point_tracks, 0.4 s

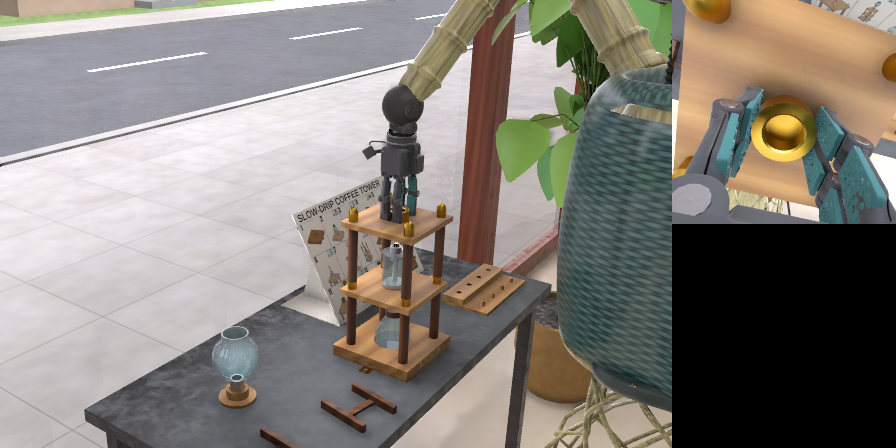R 137 -31 1653, -1 93 36, 58 -29 76, 47. Base. Camera 919, 1 -93 -36
0: (399.8, 156.1, 1.610)
1: (389.4, 213.2, 1.628)
2: (405.4, 204.8, 1.679)
base: (0.000, 0.000, 0.000)

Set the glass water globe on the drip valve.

0: (399.8, 156.7, 1.611)
1: (386.7, 215.2, 1.620)
2: (408.0, 203.9, 1.688)
